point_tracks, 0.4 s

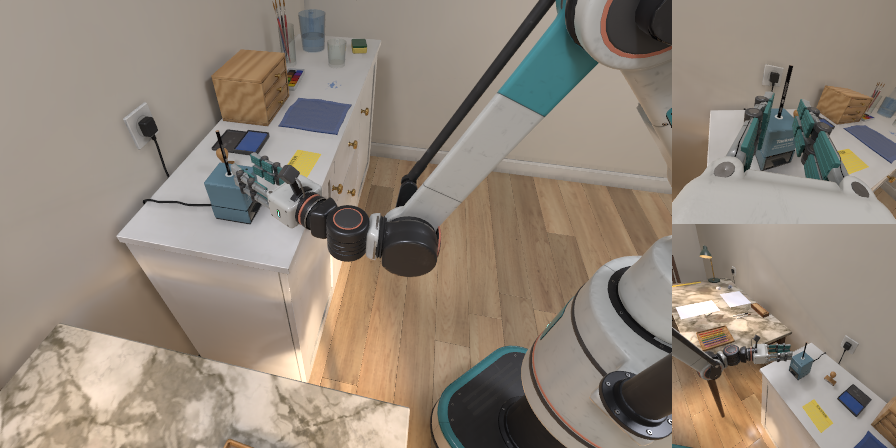R -170 -103 702, -75 -47 46, 66 -55 52, 36. Camera 597, -1 -70 -72
0: (291.8, 197.8, 0.647)
1: (238.8, 178.2, 0.687)
2: (260.9, 164.9, 0.716)

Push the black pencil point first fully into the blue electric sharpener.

done
